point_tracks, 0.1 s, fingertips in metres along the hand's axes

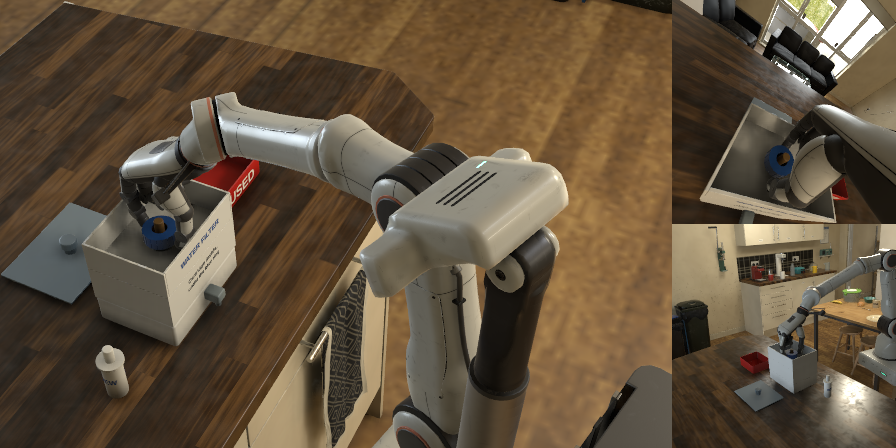R -279 6 1570, 0 71 70, -81 -42 42, 38, tips 21 26 176, 22 107 178, 9 62 96, -14 58 86, -31 57 78. Base. Camera 1279, 0 -70 -71
0: (150.9, 170.9, 1.486)
1: (174.0, 234.5, 1.558)
2: (147.6, 219.4, 1.583)
3 thumb: (0.021, 0.026, 0.176)
4 index: (0.022, 0.107, 0.178)
5 middle: (0.009, 0.062, 0.096)
6 ring: (-0.014, 0.058, 0.086)
7 little: (-0.031, 0.057, 0.078)
base: (0.000, 0.000, 0.000)

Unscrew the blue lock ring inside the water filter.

0: (149.5, 171.3, 1.485)
1: (171.1, 236.1, 1.555)
2: (149.3, 217.9, 1.584)
3 thumb: (0.021, 0.025, 0.176)
5 middle: (0.009, 0.061, 0.099)
6 ring: (-0.014, 0.059, 0.087)
7 little: (-0.030, 0.057, 0.079)
